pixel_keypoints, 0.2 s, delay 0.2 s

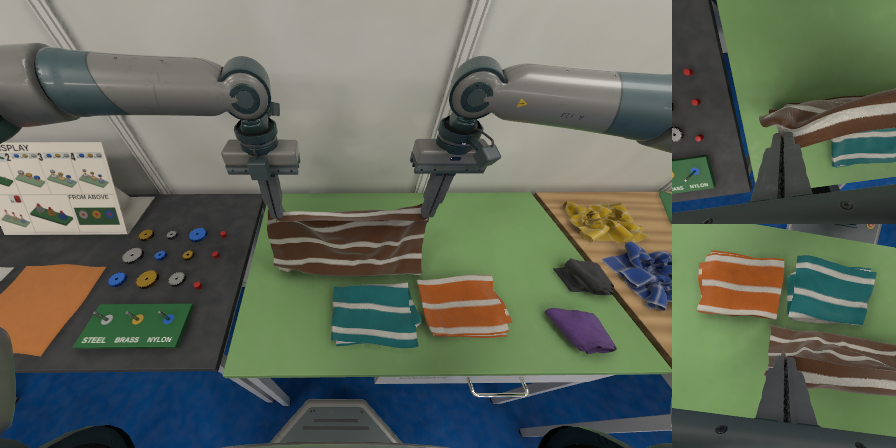R 210 -31 566, 0 67 74, -100 1 -1, 3. L -135 -29 563, 0 66 75, 100 0 0, 3. Base. Head 0 48. Camera 1466, 0 -67 -75

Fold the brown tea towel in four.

R598405594586467580580467580 L435406595448468581441468581 B500500500
